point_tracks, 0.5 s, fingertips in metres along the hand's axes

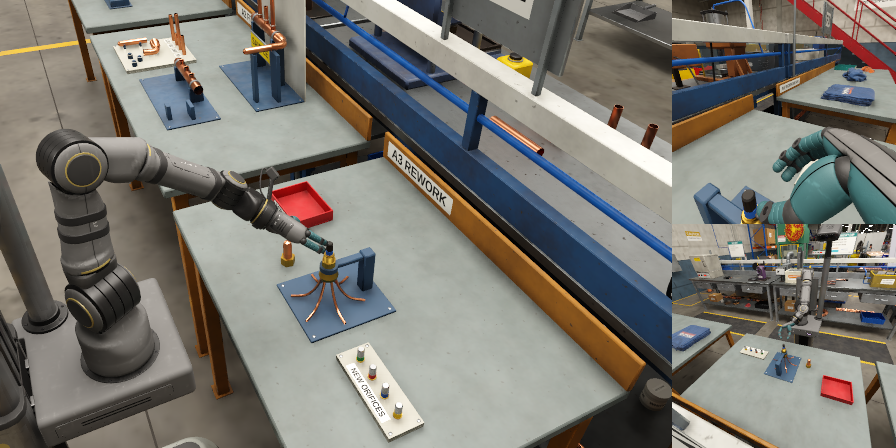R -42 33 1253, 55 30 78, 60 52 -61, 31, tips 13 18 104, 20 61 105, 6 61 105. Base. Camera 1024, 3 -78 -63
0: (280.3, 221.7, 1.160)
1: (308.5, 232.3, 1.269)
2: (322.3, 245.0, 1.238)
3 thumb: (0.013, 0.018, 0.104)
4 index: (0.020, 0.061, 0.105)
5 middle: (0.006, 0.061, 0.105)
base: (0.000, 0.000, 0.000)

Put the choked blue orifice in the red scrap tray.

0: (287.1, 224.8, 1.177)
1: (314.2, 235.0, 1.286)
2: (328.0, 247.6, 1.255)
